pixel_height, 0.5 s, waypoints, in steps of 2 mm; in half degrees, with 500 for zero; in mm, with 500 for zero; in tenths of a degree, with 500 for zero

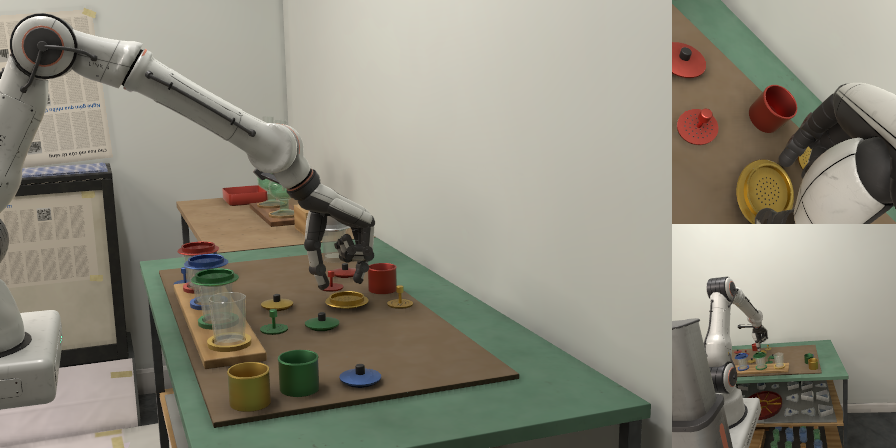R -4 425 1510, 0 100 -4, 89 1 46, 33, tips 21 29 176, 22 104 178, 9 62 105, -14 57 94, -30 55 85. Base. Camera 1270, -1 21 98, 100 3 0

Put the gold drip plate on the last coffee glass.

R345280419500502498501t500500500i500500500m500500500r500500500l501500500 B500500500
